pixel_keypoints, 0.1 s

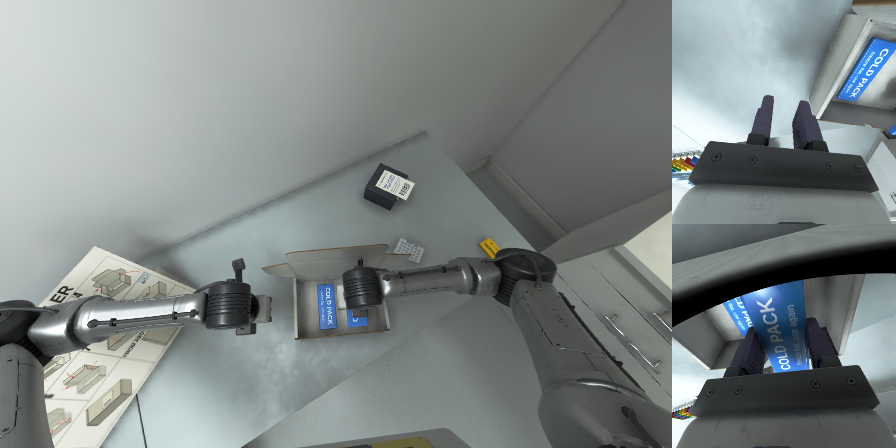R 52 201 653, 0 41 91, 100 -8 4, 52. L -191 217 599, 0 41 91, 100 -8 4, 27. Base. Head -6 66. Camera 789, 0 -41 -91

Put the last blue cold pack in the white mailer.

R521602526506613522530610522 L404625500 B500500500 E501500
